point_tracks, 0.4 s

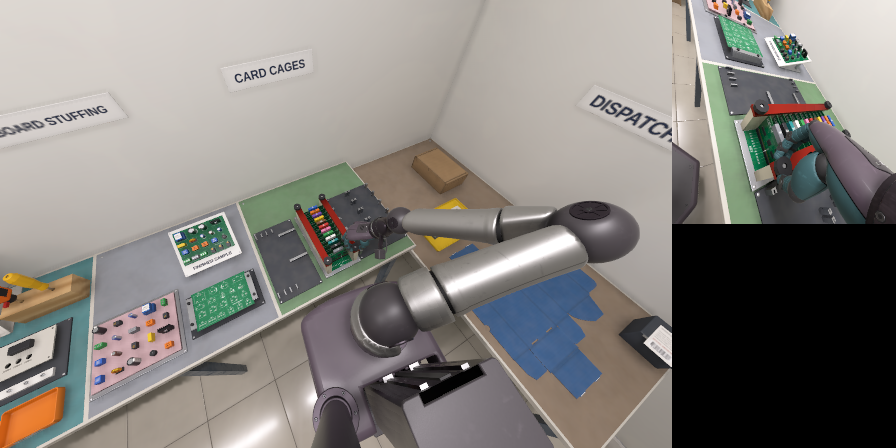R 69 86 813, 0 56 83, -94 -28 19, 18, tips 6 29 123, 25 57 124, 9 66 125, -10 43 56, -22 41 51. Base. Camera 824, 0 -55 -83
0: (356.5, 229.0, 0.713)
1: (359.0, 248.3, 0.809)
2: (349.0, 245.3, 0.816)
3: (0.006, 0.029, 0.123)
4: (0.025, 0.057, 0.124)
5: (0.009, 0.066, 0.125)
6: (-0.010, 0.043, 0.056)
7: (-0.022, 0.041, 0.051)
base: (0.000, 0.000, 0.000)

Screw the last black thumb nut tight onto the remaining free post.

0: (356.7, 228.3, 0.713)
1: (356.7, 247.1, 0.810)
2: (351.5, 244.6, 0.816)
3: (0.029, 0.064, 0.107)
4: (0.021, 0.045, 0.118)
5: (0.005, 0.042, 0.114)
6: (-0.010, 0.043, 0.055)
7: (-0.021, 0.041, 0.051)
